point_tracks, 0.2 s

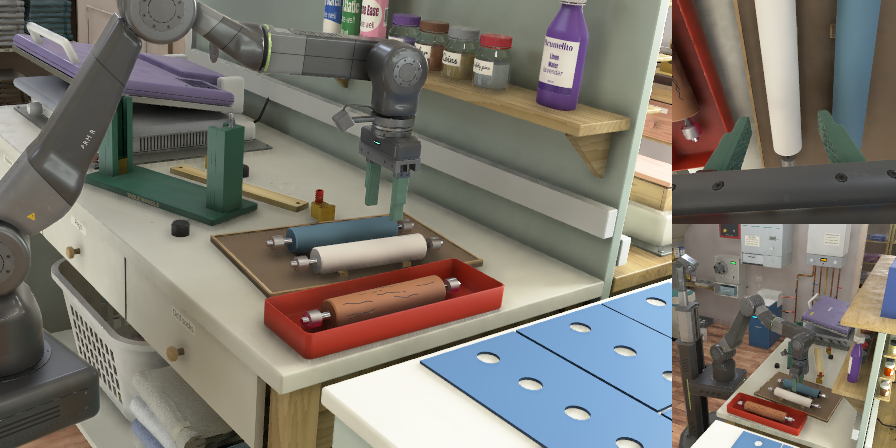R 77 -30 1399, -8 93 35, -49 -34 80, 65. Camera 570, 7 -93 -35
0: (390.2, 132.4, 1.357)
1: (396.9, 213.1, 1.365)
2: (369.1, 196.0, 1.433)

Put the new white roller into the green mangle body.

0: (387.0, 139.5, 1.358)
1: (393.7, 220.1, 1.366)
2: (366.2, 202.6, 1.434)
